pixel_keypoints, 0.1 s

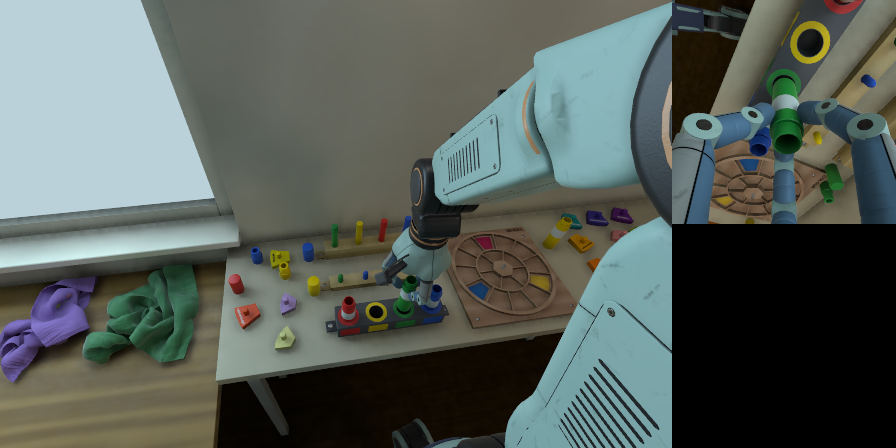R 139 117 614, -1 66 75, -15 -74 65, 22, tips 0 -17 146, 18 11 147, -16 9 147. Base. Camera 661, 0 -67 -74

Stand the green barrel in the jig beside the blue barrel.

R586535506575601513572583497t500509496i488493494m511493494 B500500500
